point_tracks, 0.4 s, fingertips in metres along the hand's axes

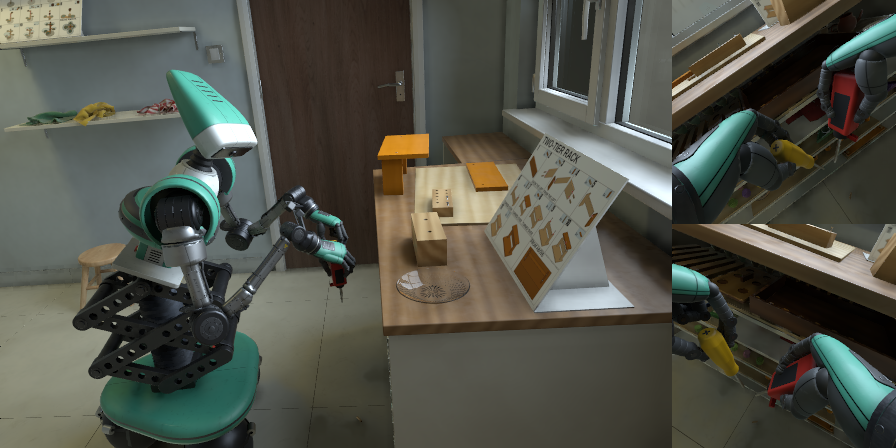R 2 135 1525, 10 71 70, 99 -15 1, 27, tips -1 25 122, 22 58 122, 5 75 125, -10 77 122, -28 69 110. L -5 82 1624, 20 97 13, -94 15 31, 16, tips 14 -30 124, 24 -64 126, 5 -58 124, -10 -43 56, -22 -42 50. Base. Camera 1291, -9 -93 -36
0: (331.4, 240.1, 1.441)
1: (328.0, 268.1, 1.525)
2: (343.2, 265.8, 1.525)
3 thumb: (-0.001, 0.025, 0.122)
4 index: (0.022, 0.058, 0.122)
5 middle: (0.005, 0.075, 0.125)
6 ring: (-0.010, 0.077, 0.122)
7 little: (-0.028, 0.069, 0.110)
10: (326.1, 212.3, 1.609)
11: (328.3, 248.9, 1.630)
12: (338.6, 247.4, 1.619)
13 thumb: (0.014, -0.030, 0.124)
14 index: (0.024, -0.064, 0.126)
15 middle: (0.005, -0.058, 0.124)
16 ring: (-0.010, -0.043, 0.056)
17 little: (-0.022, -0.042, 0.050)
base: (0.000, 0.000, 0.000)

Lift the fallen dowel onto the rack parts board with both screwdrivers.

0: (331.3, 241.4, 1.442)
1: (330.3, 268.9, 1.525)
2: (340.7, 267.3, 1.526)
3 thumb: (0.013, 0.068, 0.103)
4 index: (0.020, 0.044, 0.116)
5 middle: (0.005, 0.052, 0.116)
6 ring: (-0.010, 0.069, 0.120)
7 little: (-0.024, 0.068, 0.109)
10: (326.0, 213.5, 1.611)
11: (330.3, 249.7, 1.629)
12: (336.4, 248.9, 1.622)
13 thumb: (0.022, -0.073, 0.101)
14 index: (0.019, -0.030, 0.107)
15 middle: (0.005, -0.044, 0.117)
16 ring: (-0.011, -0.043, 0.056)
17 little: (-0.022, -0.041, 0.051)
